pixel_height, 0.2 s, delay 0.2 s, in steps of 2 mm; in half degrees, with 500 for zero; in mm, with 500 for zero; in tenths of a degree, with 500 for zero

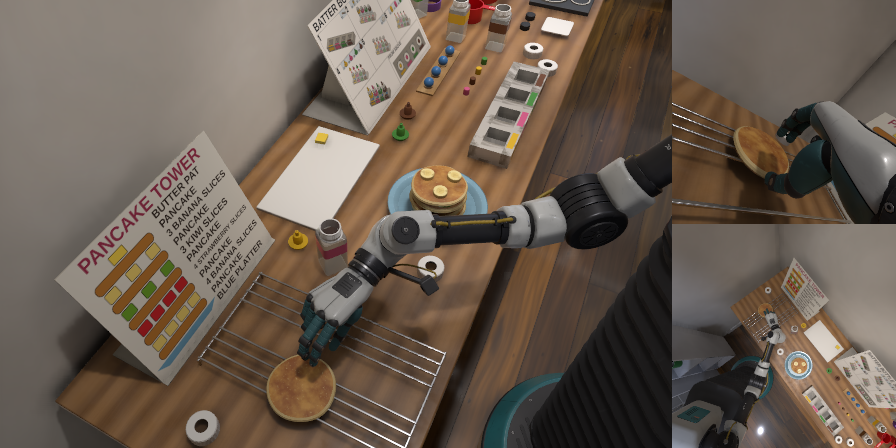R -57 823 401, -39 82 -43, -55 -58 -60, 49, tips 15 14 125, 24 78 125, 6 79 126, -10 40 66, -21 39 60. Base. Camera 1760, -3 77 63, 100 4 0

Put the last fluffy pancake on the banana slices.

R322350466500500500501t500500500i500500500m500500500r499500500l500500500 B500500500
